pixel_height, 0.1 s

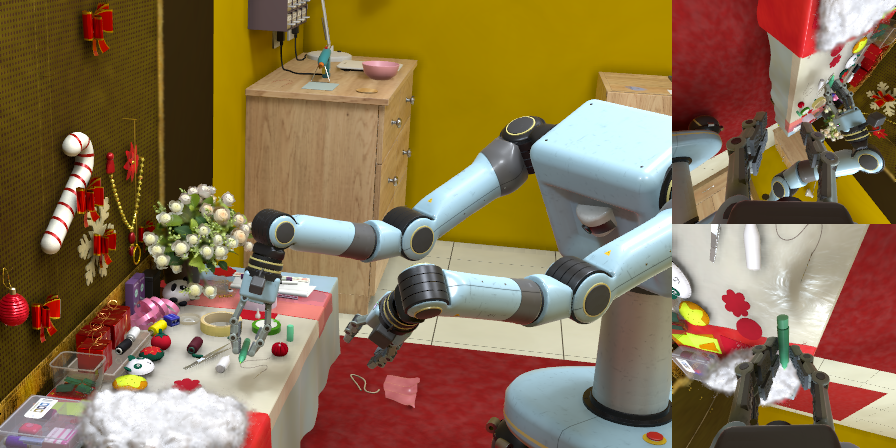R -137 793 1743, -21 95 -25, 98 20 -4, 14. L 74 702 1576, -34 69 64, -82 -55 15, 44. Camera 883, 1 30 95, 100 -4 0

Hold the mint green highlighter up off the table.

R247348095503481502486 L362345181
